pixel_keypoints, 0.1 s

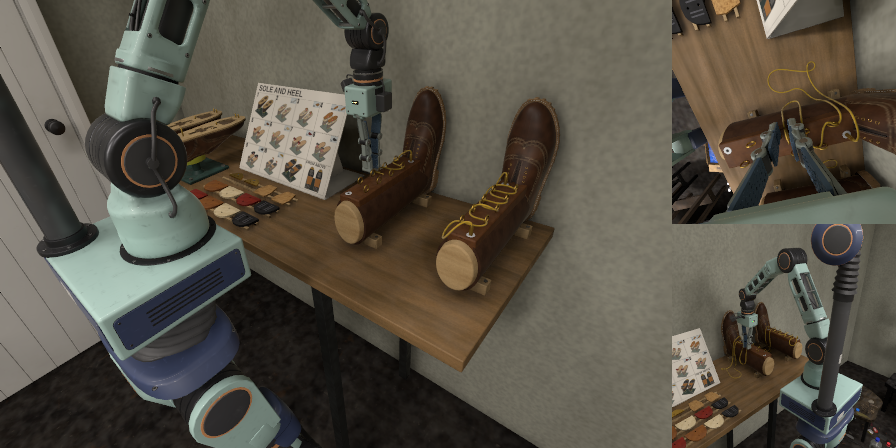R 85 -150 900, 8 83 54, 66 -46 60, 16. Base. Camera 534, -8 -84 -54

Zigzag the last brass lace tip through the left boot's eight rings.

R533337504530414504539406504 B500500500
